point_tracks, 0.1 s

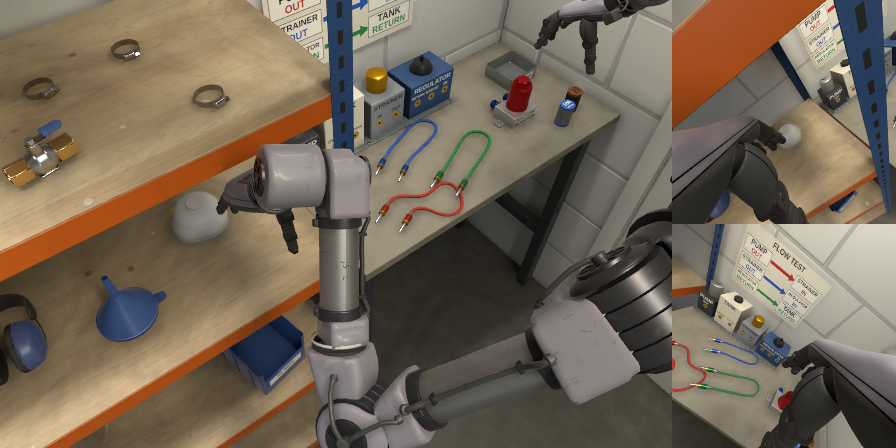R 452 -333 1083, 4 63 78, -60 -61 52, 96, tips 15 -12 123, 26 105 124, 5 106 125, -16 106 122, -40 102 103. L -99 -3 844, 4 63 78, 60 61 -52, 96, tips 15 12 123, 26 -105 124, 5 -106 125, -16 -106 122, -40 -102 103. Base. Camera 996, -4 -63 -78
0: (583.8, -4.3, 0.990)
1: (589.3, 67.3, 1.053)
2: (541.2, 40.7, 1.114)
3: (0.015, -0.012, 0.123)
4: (0.026, 0.105, 0.124)
5: (0.005, 0.106, 0.125)
6: (-0.016, 0.106, 0.122)
7: (-0.040, 0.102, 0.103)
10: (259.3, 165.2, 0.750)
11: (291.5, 244.7, 0.813)
12: (251.0, 198.6, 0.874)
13: (0.015, 0.012, 0.123)
14: (0.026, -0.105, 0.124)
15: (0.005, -0.106, 0.125)
16: (-0.016, -0.106, 0.122)
17: (-0.040, -0.102, 0.103)
base: (0.000, 0.000, 0.000)

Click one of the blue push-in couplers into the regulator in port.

0: (582.8, -4.2, 0.990)
1: (588.2, 67.3, 1.053)
2: (540.3, 40.7, 1.113)
10: (257.8, 164.6, 0.749)
11: (290.1, 244.3, 0.812)
12: (249.6, 198.1, 0.873)
base: (0.018, 0.012, 0.066)
